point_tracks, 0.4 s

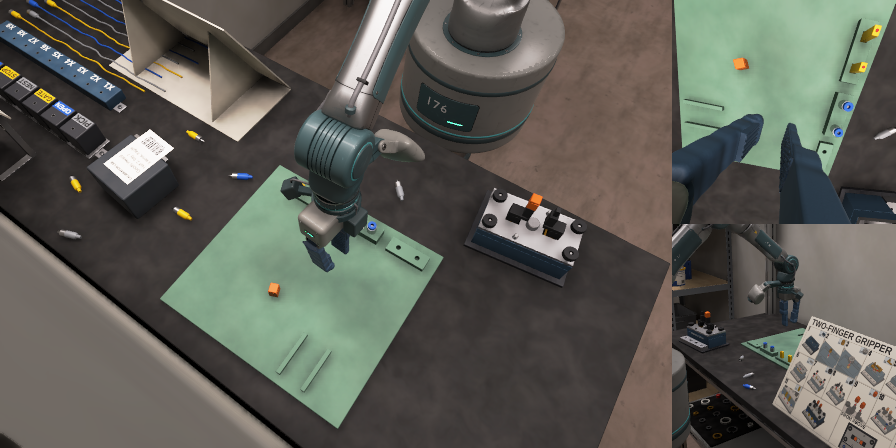R 3 38 773, 2 52 86, 63 -67 39, 27. Base. Camera 810, -1 -49 -87
0: (335.7, 206.1, 0.671)
1: (327.9, 255.6, 0.764)
2: (345.8, 236.1, 0.783)
base: (0.000, 0.000, 0.000)

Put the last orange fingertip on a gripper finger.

0: (268.4, 232.2, 0.690)
1: (273.9, 278.4, 0.783)
2: (283.2, 254.1, 0.805)
